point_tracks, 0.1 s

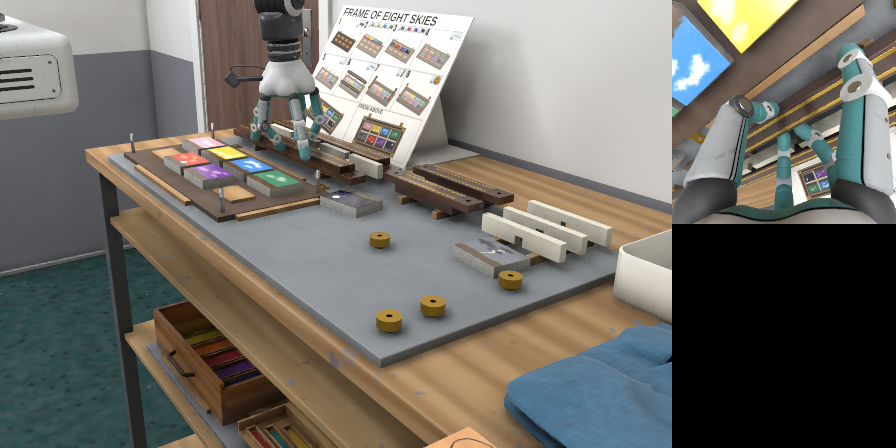R -79 -151 1282, 6 92 39, 83 -26 49, 28, tips 0 -23 146, 89 -29 145, 12 18 146, -13 17 146, -100 -33 140. Base. Camera 369, 0 -93 -36
0: (285.4, 74.4, 1.236)
1: (279.9, 143.1, 1.270)
2: (302.7, 137.6, 1.294)
3: (0.000, -0.023, 0.146)
4: (0.089, -0.029, 0.145)
5: (0.012, 0.018, 0.146)
6: (-0.013, 0.017, 0.146)
7: (-0.100, -0.033, 0.140)
base: (0.000, 0.000, 0.000)

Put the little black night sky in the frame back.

0: (283.8, 75.3, 1.240)
1: (281.9, 142.9, 1.278)
2: (297.6, 139.2, 1.295)
3: (0.000, -0.011, 0.140)
5: (0.009, 0.008, 0.141)
6: (-0.010, 0.007, 0.142)
7: (-0.100, -0.032, 0.141)
